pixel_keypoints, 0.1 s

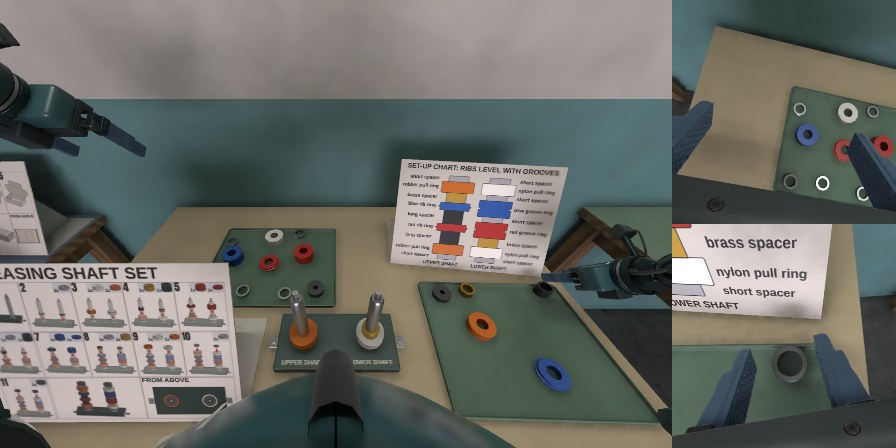R 546 127 557, -9 23 97, 99 -12 12, 48. L -409 -133 400, 0 19 98, 100 0 0, 110. Base. Head 0 41. Camera 1362, 0 -75 -66

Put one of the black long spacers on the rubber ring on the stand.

R770587549700587539723582538 L173313502
